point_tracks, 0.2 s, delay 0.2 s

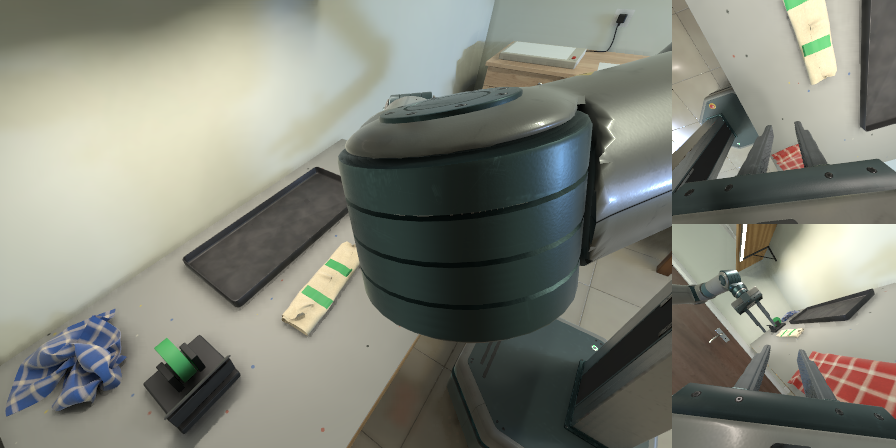R 412 -132 808, -88 42 -24, -25 2 97, 50. L 160 -2 669, 20 57 80, -67 -51 54, 40. Base. Camera 1378, -5 -74 -67
0: (534.3, 152.9, 0.837)
1: (510.1, 167.8, 0.774)
2: (489.3, 172.8, 0.842)
10: (411.1, 183.2, 0.573)
11: (400.6, 214.7, 0.685)
12: (423.9, 229.4, 0.652)
base: (0.000, 0.000, 0.000)

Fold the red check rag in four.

0: (544.6, 161.8, 0.841)
1: (507.8, 159.2, 0.800)
2: (494.1, 173.3, 0.866)
10: (411.3, 183.0, 0.573)
11: (400.7, 214.5, 0.684)
12: (424.0, 229.2, 0.652)
